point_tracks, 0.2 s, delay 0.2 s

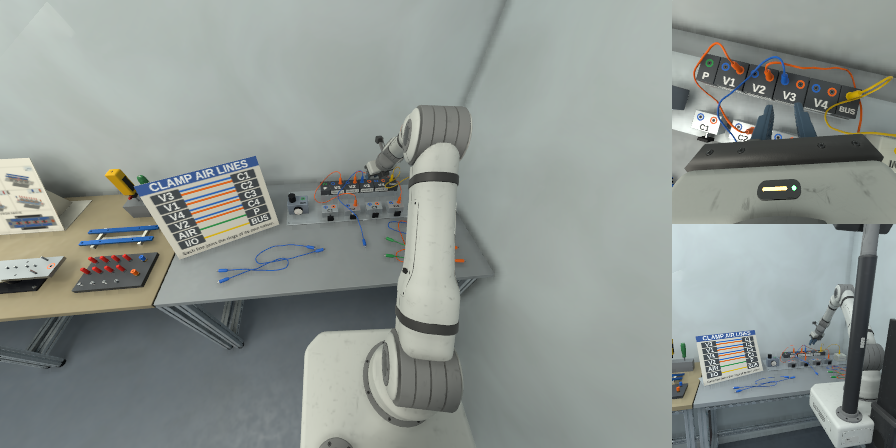R 153 -209 967, -22 17 96, 91 -31 26, 29. Base. Camera 755, 0 -65 -76
0: (382.1, 162.6, 0.851)
1: (365.5, 176.1, 0.960)
2: (375.4, 173.2, 0.973)
base: (0.000, 0.000, 0.000)

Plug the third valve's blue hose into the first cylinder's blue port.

0: (379.0, 159.4, 0.799)
1: (365.6, 181.2, 0.901)
2: (376.6, 178.7, 0.912)
